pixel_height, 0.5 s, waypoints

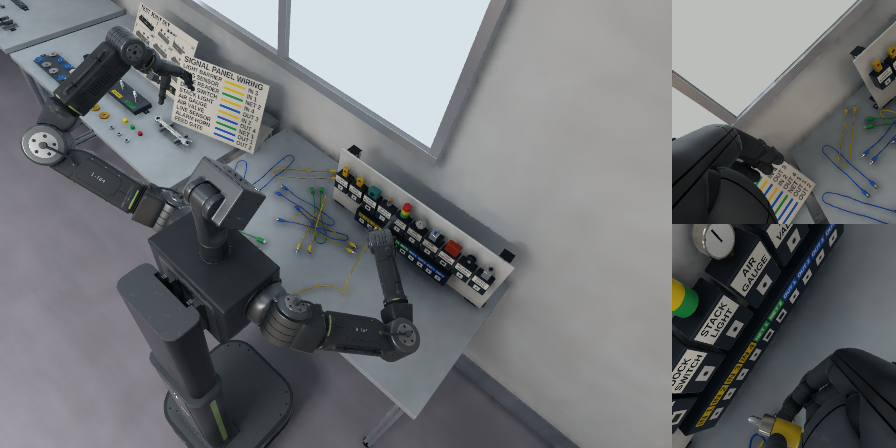R 273 1174 862, -34 45 82, 64 75 -15, 3, tips 15 26 90, 16 46 93, 5 38 53, -9 36 47, -18 35 43. L -345 803 1016, 0 100 0, -66 0 -75, 81, tips 13 10 103, 18 -89 104, 3 -90 105, -11 -90 102, -24 -88 86. Base. Camera 1390, 10 79 60, 99 -13 0

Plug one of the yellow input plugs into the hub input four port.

R369247079494538527497t501513494i503486491r500500500l501499501 L176093587
